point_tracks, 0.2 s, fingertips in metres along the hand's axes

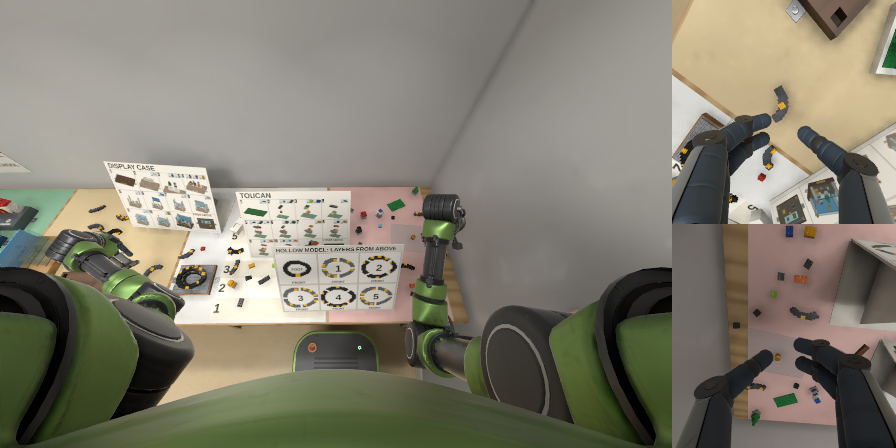R 341 59 781, 0 51 86, -98 18 -11, 23, tips 0 -21 146, 12 19 147, -12 19 147. L -768 129 837, 0 51 86, -61 -68 41, 29, tips 0 24 146, 12 -22 147, -12 -23 147. Base. Head 0 59. Camera 904, 0 -51 -86
0: (447.9, 222.4, 0.678)
1: (438.6, 238.9, 0.783)
2: (427.2, 241.2, 0.779)
3 thumb: (0.000, -0.021, 0.146)
4 index: (0.012, 0.019, 0.147)
5 middle: (-0.012, 0.019, 0.147)
10: (100.4, 243.5, 0.734)
11: (127.8, 252.7, 0.847)
12: (130.9, 262.4, 0.827)
13 thumb: (0.000, 0.024, 0.146)
14 index: (0.012, -0.022, 0.147)
15 middle: (-0.012, -0.023, 0.147)
base: (0.000, 0.000, 0.000)
head: (0.001, 1.030)

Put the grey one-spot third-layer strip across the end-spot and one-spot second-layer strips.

0: (444.2, 226.9, 0.701)
1: (435.6, 242.3, 0.807)
2: (424.5, 244.6, 0.802)
5 middle: (-0.012, 0.020, 0.147)
10: (107.4, 246.9, 0.757)
11: (133.2, 255.4, 0.870)
12: (136.3, 264.9, 0.849)
13 thumb: (0.000, 0.024, 0.145)
